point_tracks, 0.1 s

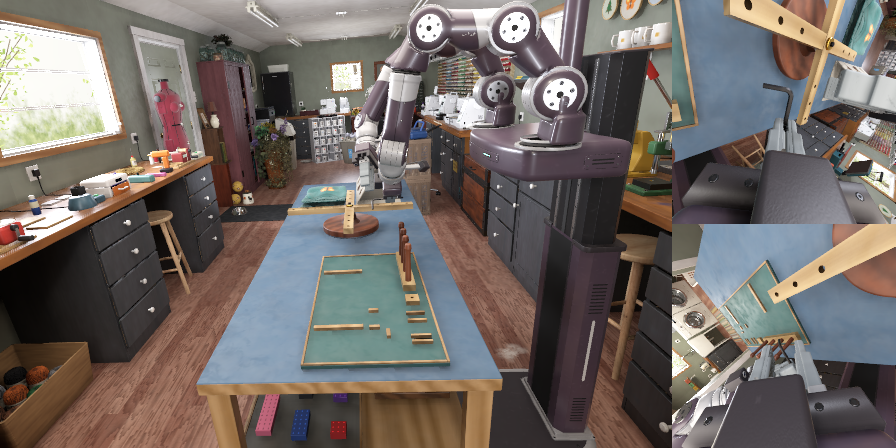R 97 -121 1172, -1 94 -33, 40 31 86, 30. L 160 -79 1126, 9 43 90, -2 -90 43, 5. Base. Camera 484, -7 -94 -34
0: (365.8, 149.6, 1.211)
1: (363.7, 180.6, 1.150)
2: (369.0, 186.9, 1.193)
10: (390.4, 174.4, 1.018)
11: (388.6, 192.7, 1.132)
12: (389.3, 199.9, 1.121)
base: (0.000, 0.000, 0.000)

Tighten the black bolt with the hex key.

0: (367.7, 153.2, 1.206)
1: (369.0, 182.1, 1.135)
2: (370.0, 190.1, 1.180)
10: (390.4, 174.4, 1.018)
11: (388.7, 193.3, 1.131)
12: (389.2, 199.2, 1.122)
